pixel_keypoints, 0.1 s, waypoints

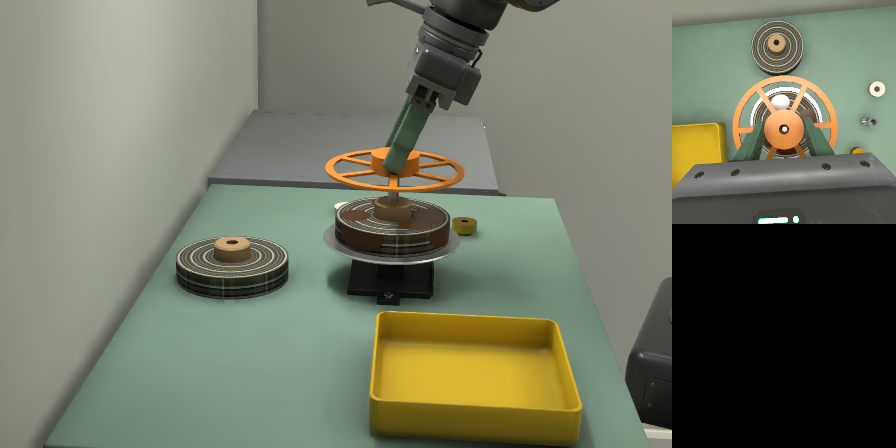R 63 -76 1059, -39 85 34, 7 -34 94, 50. Camera 441, 2 -94 -34

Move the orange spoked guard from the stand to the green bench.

R607181484557351486558329483
